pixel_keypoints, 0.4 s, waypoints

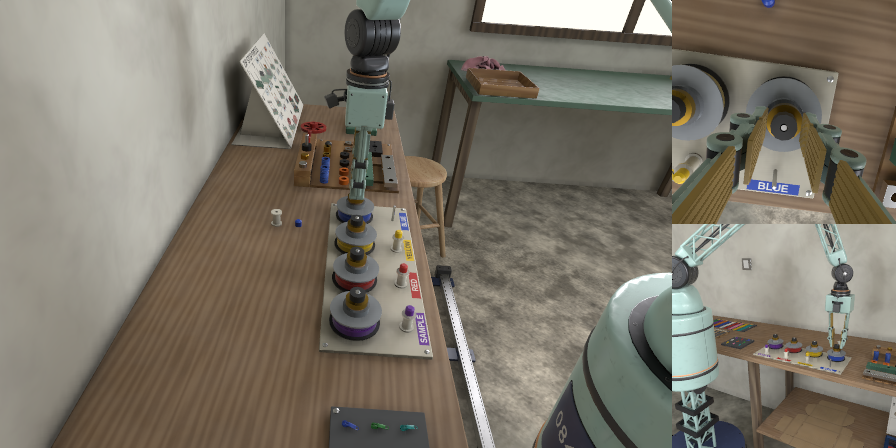R 50 -93 1079, -6 84 54, 3 -54 84, 37. Base. Camera 610, 6 -84 -55

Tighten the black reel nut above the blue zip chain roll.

R525369500527448505513433495 B500501500
